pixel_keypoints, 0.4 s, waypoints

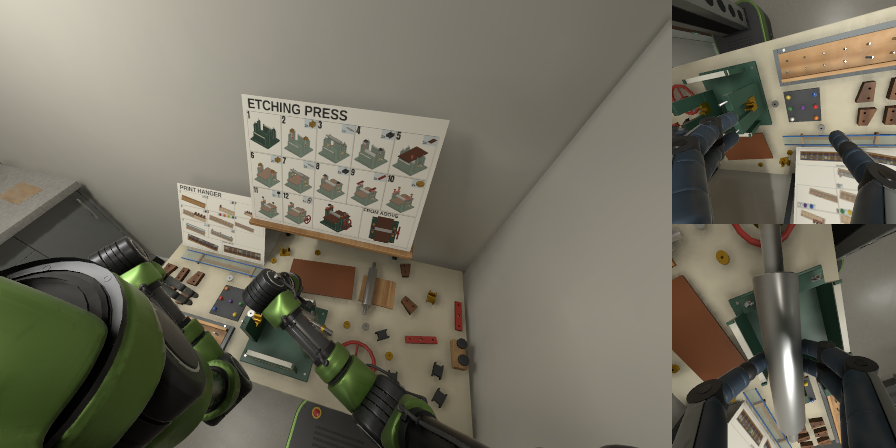R -142 260 764, -7 69 72, -49 61 -63, 31, tips 0 -24 144, 12 24 146, -12 24 147. L -457 193 724, 25 61 75, -83 -26 49, 99, tips 0 59 145, 12 -57 147, -12 -57 147. Base. Camera 1835, 0 -64 -77

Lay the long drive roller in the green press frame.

R437605522444628508439644517t500533484i500474490m500473489 L310568499333584502356610496t500500500i500500500m500500500 B500500500
